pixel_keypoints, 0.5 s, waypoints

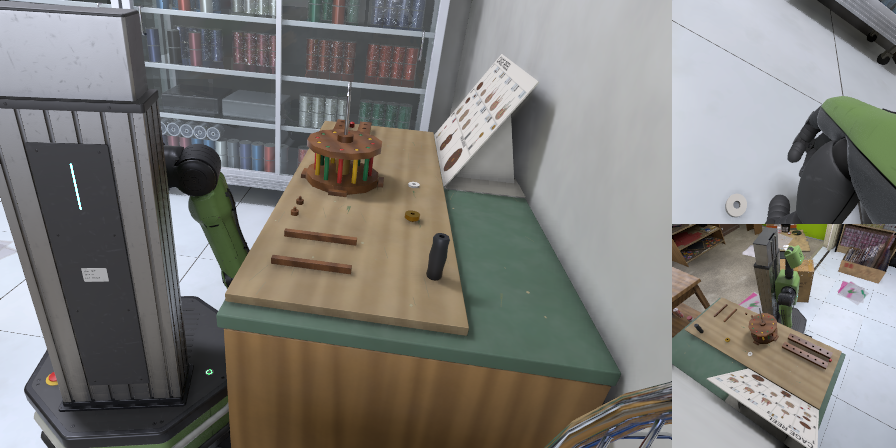R -270 253 1746, -10 87 48, 29 -44 85, 22, tips 17 21 106, 17 73 108, 6 44 74, -10 40 66. Base. Camera 1169, 7 -88 -48

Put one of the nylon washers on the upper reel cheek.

R428580521426622523429614517t500500500i500500500m500499500r500500501 B500500500
